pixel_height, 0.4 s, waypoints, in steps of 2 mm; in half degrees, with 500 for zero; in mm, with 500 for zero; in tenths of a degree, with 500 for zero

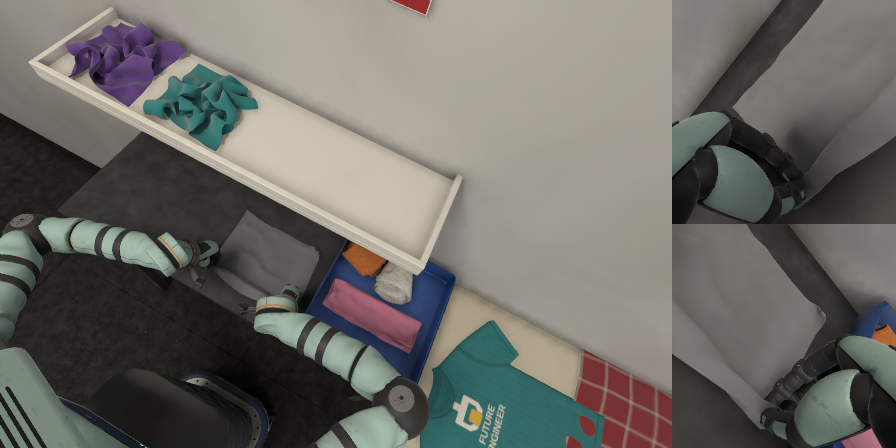R -23 922 225, -7 99 -15, 40 17 90, 0, tips 14 35 103, 18 47 105, 4 46 103. L -223 920 330, -8 99 -15, -50 -17 -85, 0, tips 13 -37 102, 18 -48 104, 3 -48 103. Base. Camera 1776, 10 89 45, 99 -12 0

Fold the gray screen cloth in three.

R288300430486508507500t500508497i499494497m500500500 L212257430487492508500t501494498i499505498m500501500 B500500500
